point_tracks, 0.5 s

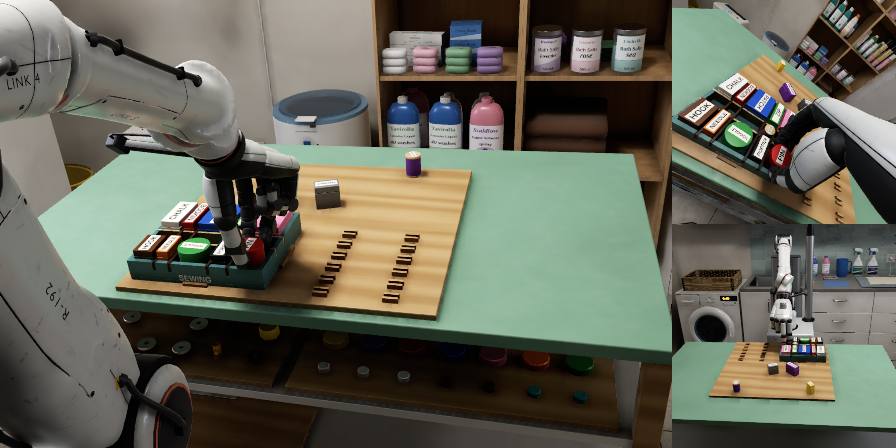R -124 28 1012, 8 87 49, 28 -49 83, 35, tips 21 35 177, 34 92 179, 9 91 178, -15 61 80, -31 59 72. Base. Camera 559, -8 -88 -47
0: (236.3, 166.8, 0.954)
1: (241.3, 252.4, 0.989)
2: (255.8, 232.8, 1.035)
3: (0.021, 0.035, 0.177)
4: (0.034, 0.092, 0.179)
5: (0.009, 0.091, 0.178)
6: (-0.015, 0.061, 0.080)
7: (-0.031, 0.059, 0.072)
base: (0.000, 0.000, 0.000)

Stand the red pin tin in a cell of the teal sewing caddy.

0: (234.4, 156.4, 0.945)
1: (237.8, 245.5, 0.976)
2: (256.1, 221.2, 1.033)
3: (0.021, 0.028, 0.177)
4: (0.034, 0.102, 0.179)
5: (0.009, 0.100, 0.178)
6: (-0.015, 0.061, 0.084)
7: (-0.030, 0.057, 0.076)
